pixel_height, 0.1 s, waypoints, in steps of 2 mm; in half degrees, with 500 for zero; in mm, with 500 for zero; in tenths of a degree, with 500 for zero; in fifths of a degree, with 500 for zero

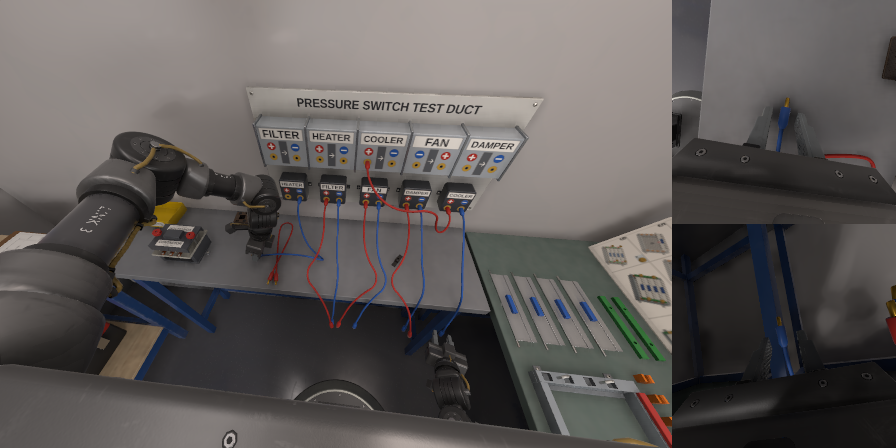R 372 851 220, 32 51 80, -93 2 36, 36. L -274 657 441, -32 95 3, 12 1 99, 32. Base. Head 6 49. Camera 1532, 0 75 66, 100 0 0

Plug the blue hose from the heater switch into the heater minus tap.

R441334337501500500500 L258253433500501499500 B500500500 E497499
